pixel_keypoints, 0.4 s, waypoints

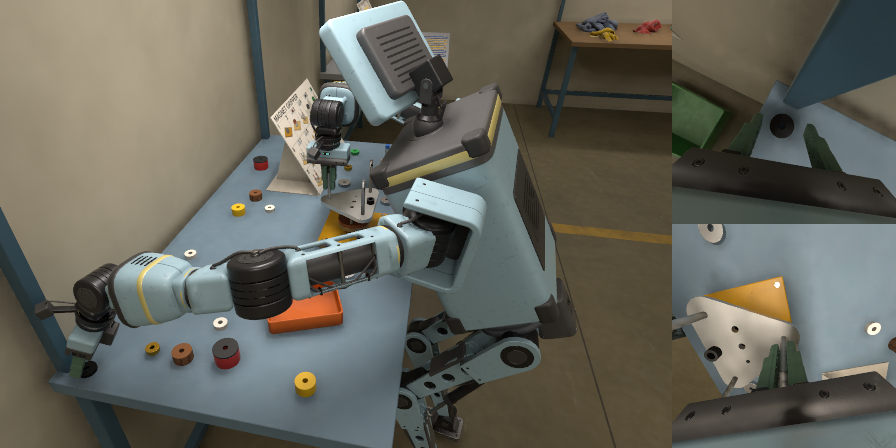R -19 -111 1285, 1 83 56, -98 -10 18, 10. L -512 272 926, -44 75 49, -3 -56 83, 58. Base. Camera 774, -1 -83 -56

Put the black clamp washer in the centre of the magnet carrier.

R490384504495443504489442503 L263653513260686512244732513
